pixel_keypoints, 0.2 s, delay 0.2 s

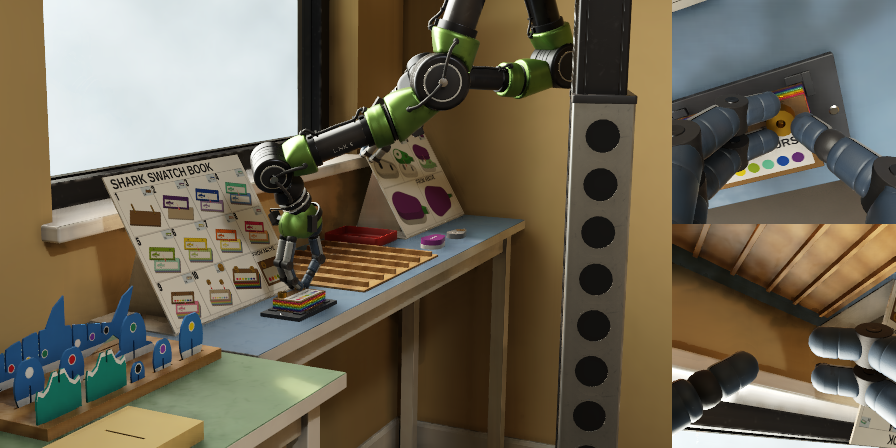R 62 -147 2340, -53 84 10, 21 24 -95, 27, tips 0 -22 129, 12 21 130, -12 22 130. L -68 109 2010, -2 98 17, 77 -10 63, 6, tips 0 13 145, 12 -11 147, -12 -10 146. Base. Camera 1270, 0 -98 -18

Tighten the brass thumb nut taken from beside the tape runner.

R555332500524398501529403499t500499500i500500500m500500500 L464492499469584494459583505t500490496i500508497m500507498 B500500500
